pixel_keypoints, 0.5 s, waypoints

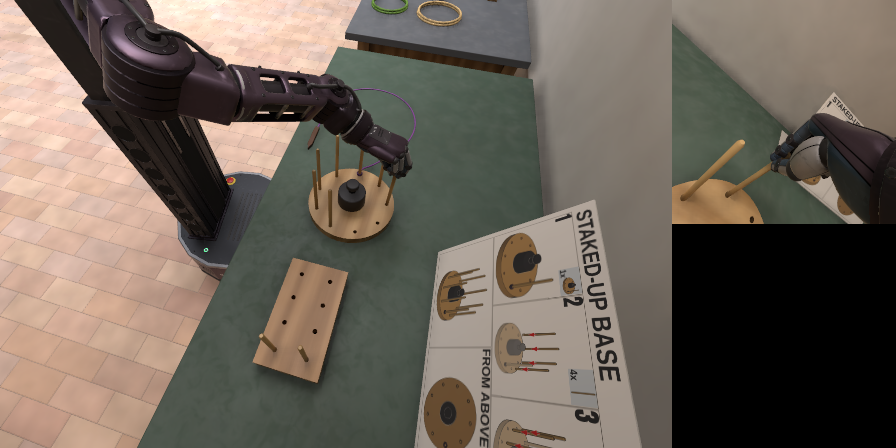R 120 -108 631, 25 59 76, 92 10 -38, 0, tips 13 33 105, 20 41 105, 6 47 106, -8 35 51, -18 34 46. Base. Camera 628, 1 -52 -86

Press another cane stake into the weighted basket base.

R550347505550421506563421503t499506498i500501500m500495498r500500501l500500500 B500500500
